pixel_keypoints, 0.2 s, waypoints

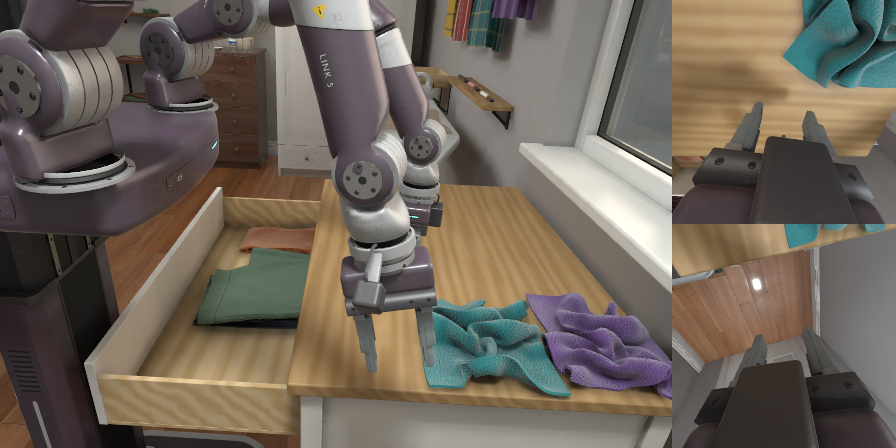R 73 150 539, 18 91 37, 98 -14 -12, 54. L 138 64 869, -4 90 44, -24 42 -88, 58. Base. Camera 680, 3 -90 -43

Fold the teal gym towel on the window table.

R551555514 L586465497571567501587540493 B500499500
